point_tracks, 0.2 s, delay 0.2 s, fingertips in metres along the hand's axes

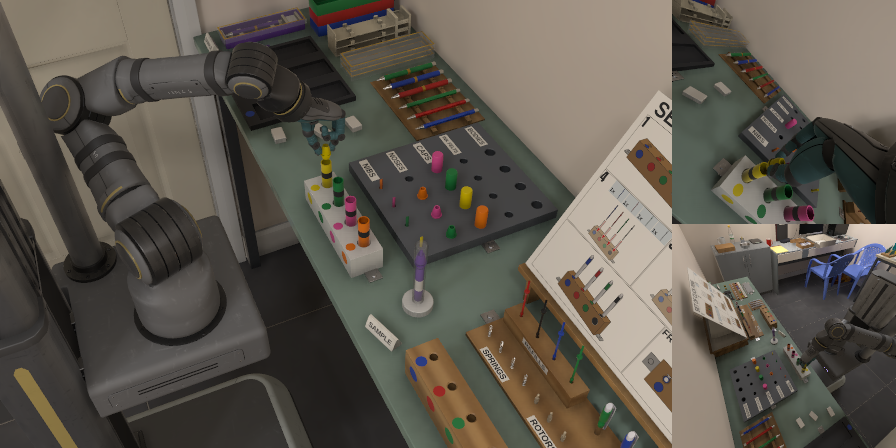R -18 -126 1182, 4 69 72, 92 -31 24, 3, tips 14 28 105, 13 50 106, 5 37 57. Base. Camera 872, -4 -69 -72
0: (320.3, 85.2, 1.095)
1: (317.8, 147.9, 1.179)
2: (330.6, 143.9, 1.184)
3 thumb: (0.014, 0.028, 0.105)
4 index: (0.013, 0.050, 0.106)
5 middle: (0.005, 0.037, 0.057)
base: (0.000, 0.000, 0.000)

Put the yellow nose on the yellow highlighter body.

0: (320.9, 91.5, 1.105)
1: (319.1, 153.0, 1.189)
2: (330.3, 149.6, 1.194)
3 thumb: (0.015, 0.035, 0.103)
4 index: (0.014, 0.044, 0.104)
